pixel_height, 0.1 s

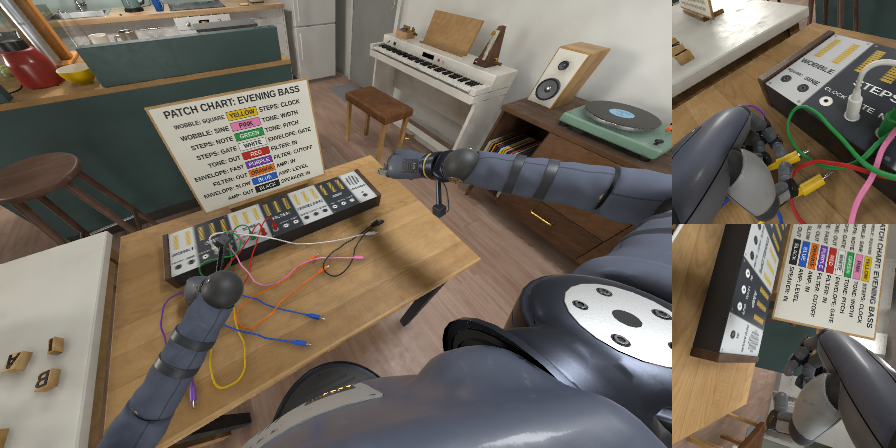R 180 430 544, 10 64 76, -99 0 13, 11, tips 18 29 107, 17 65 108, 7 44 74, -10 40 66, -21 39 60. L -329 590 258, -3 91 40, 100 0 7, 0, tips 18 -35 106, 19 -56 108, 7 -43 69, -10 -40 61, -21 -39 55. Base. Camera 604, 0 78 63, 100 0 0

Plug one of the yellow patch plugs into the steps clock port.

R395171175500500500501t500500500i500500500m500500500r500500500l500500500 L214281030500500500500t501482489i504518488m500500498r500500498l501500499 B500500500
